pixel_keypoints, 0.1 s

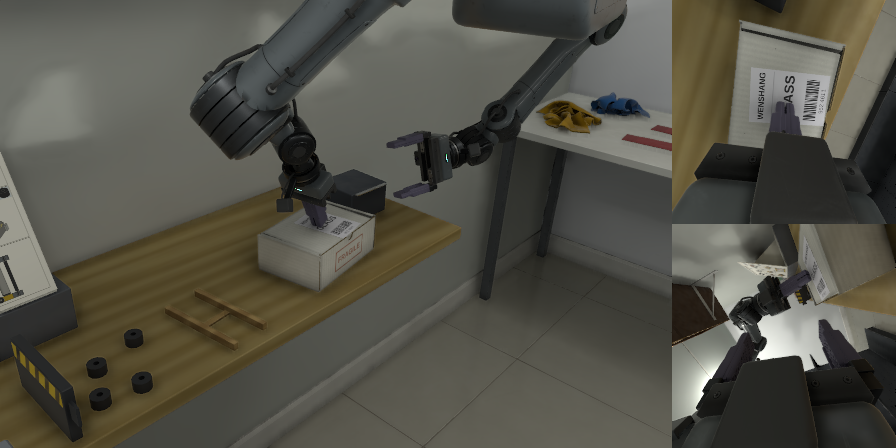R 127 -111 1286, -84 29 -46, 16 94 30, 94. L -34 -12 1257, 20 65 73, 84 27 -47, 1. Base. Camera 660, 3 -89 -46

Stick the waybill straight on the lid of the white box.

R605397500557377500565457500 L476426491495494490484488493 B500500500
